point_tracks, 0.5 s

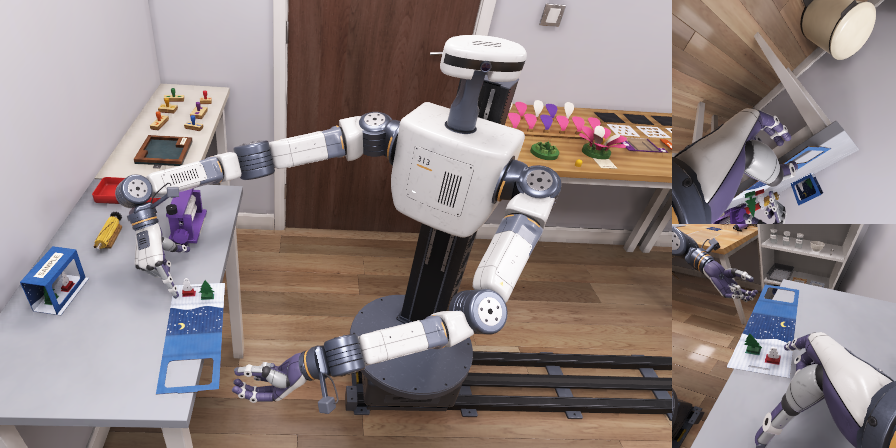R -377 122 1161, 42 66 62, -4 69 -72, 89, tips 17 -31 114, 21 106 124, 5 40 64, -10 37 58, -21 37 54. L -194 316 981, -98 -17 -8, 18 -78 -60, 33, tips 15 -23 124, 24 -71 125, 7 -71 125, -10 -40 66, -21 -39 60. Base. Camera 860, 7 -79 -61
0: (145.0, 242.0, 1.086)
1: (184.2, 256.9, 1.200)
2: (171.9, 292.0, 1.121)
3: (0.017, -0.031, 0.114)
4: (0.021, 0.106, 0.124)
5: (0.005, 0.040, 0.064)
6: (-0.010, 0.037, 0.058)
7: (-0.021, 0.037, 0.054)
10: (297.9, 386.5, 0.991)
11: (240.3, 370.6, 0.966)
12: (238.8, 385.8, 0.997)
13: (0.015, -0.023, 0.124)
14: (0.024, -0.071, 0.125)
15: (0.007, -0.071, 0.125)
16: (-0.010, -0.040, 0.066)
17: (-0.021, -0.039, 0.060)
base: (0.000, 0.000, 0.000)

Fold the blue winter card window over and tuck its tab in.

0: (145.2, 242.3, 1.086)
1: (184.3, 257.1, 1.200)
2: (172.0, 292.2, 1.122)
6: (-0.010, 0.037, 0.059)
7: (-0.021, 0.038, 0.054)
10: (296.1, 387.0, 0.989)
11: (238.3, 371.2, 0.964)
12: (236.8, 386.5, 0.996)
16: (-0.010, -0.040, 0.067)
